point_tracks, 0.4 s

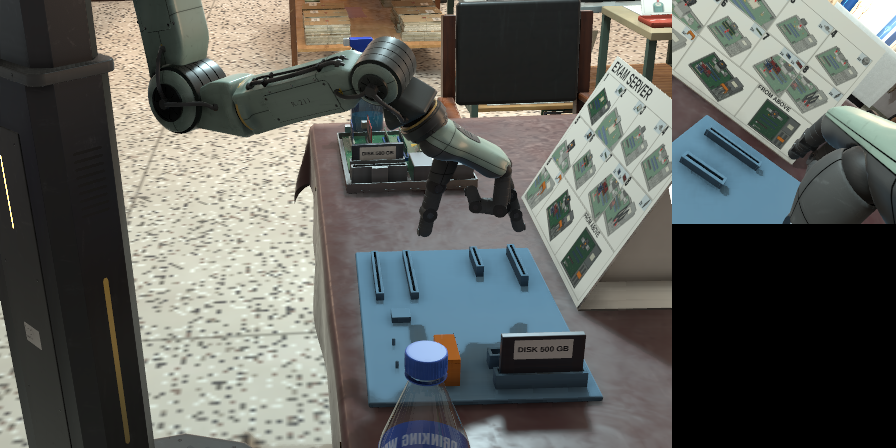R 192 -1 1267, 4 91 41, 100 -5 1, 79, tips 20 -10 148, 19 122 149, 8 52 89, -13 49 79. Base. Camera 1398, -2 -92 -40
0: (473.3, 141.7, 1.218)
1: (436.5, 224.2, 1.266)
2: (506.2, 220.7, 1.268)
3: (0.020, -0.010, 0.148)
4: (0.019, 0.122, 0.149)
5: (0.008, 0.052, 0.089)
6: (-0.013, 0.049, 0.079)
base: (0.000, 0.000, 0.000)

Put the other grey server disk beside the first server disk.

0: (502.5, 166.9, 1.130)
1: (461.6, 254.7, 1.177)
2: (536.5, 251.4, 1.178)
3: (0.019, -0.011, 0.148)
4: (0.019, 0.123, 0.149)
5: (0.008, 0.053, 0.089)
6: (-0.013, 0.049, 0.080)
